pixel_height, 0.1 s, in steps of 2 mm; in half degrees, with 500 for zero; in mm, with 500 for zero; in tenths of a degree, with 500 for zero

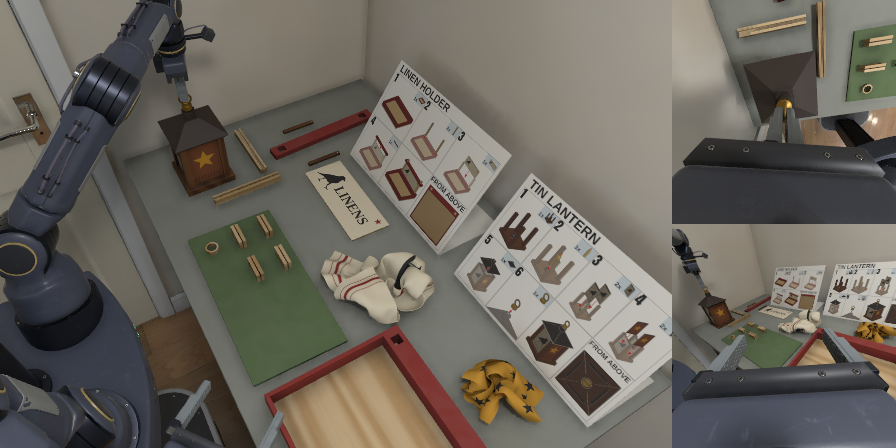R -140 779 308, 36 18 92, 93 5 -37, 110. L -368 794 1081, -1 100 1, 26 1 -97, 4. Base. Camera 1860, 0 76 65, 100 0 0

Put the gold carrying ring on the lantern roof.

R239405540500500500500 L183095531500518500496 B500500500
